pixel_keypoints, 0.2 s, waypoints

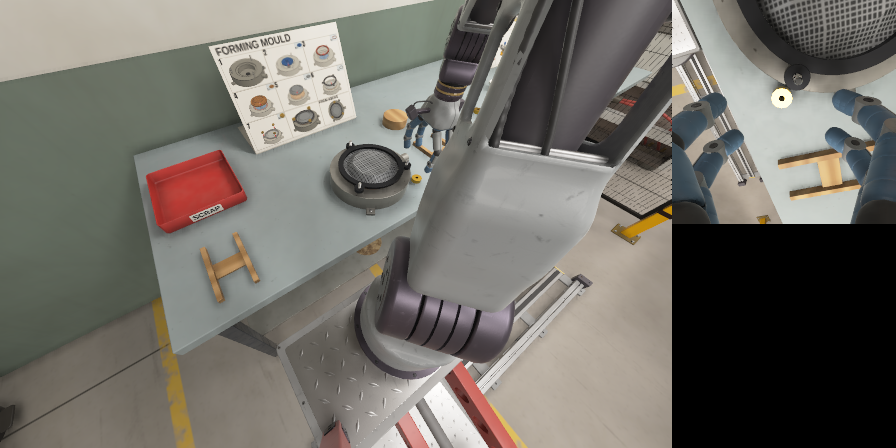R 234 -191 605, -4 58 81, -33 -77 54, 87, tips 18 -55 147, 18 48 146, -18 46 147, -18 -46 146. Base. Camera 490, 0 -57 -82

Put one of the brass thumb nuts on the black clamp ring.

R606329502594411508581380496t500509500i500488500m500488500r500512500 B500500500
